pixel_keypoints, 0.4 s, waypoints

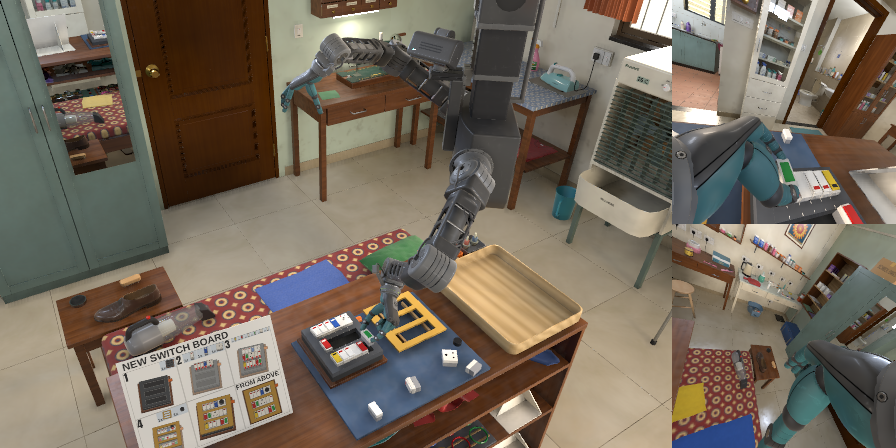R -109 -372 1779, 0 82 58, -99 -9 12, 96, tips 15 -12 123, 21 106 124, 4 106 125, -13 107 122. L 103 339 1698, -68 73 3, -51 -50 70, 25, tips 15 -19 124, 14 -73 125, 6 -45 63, -10 -43 55. Base. Camera 1380, 0 -82 -58

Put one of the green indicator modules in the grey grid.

L559622498530658497535667504t501479495i503520495m500500500r500500500 B500500500
